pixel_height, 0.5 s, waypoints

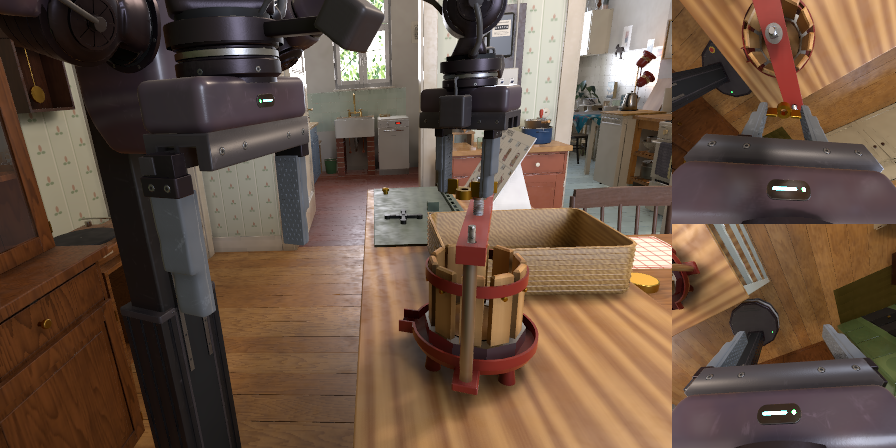R -66 111 276, 0 100 0, -41 0 -91, 110. L 160 129 528, -1 100 1, 74 1 -68, 47. Base. Camera 447, -2 31 95, 100 6 0

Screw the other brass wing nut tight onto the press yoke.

R253254337 L476188320499498500490 B500500500
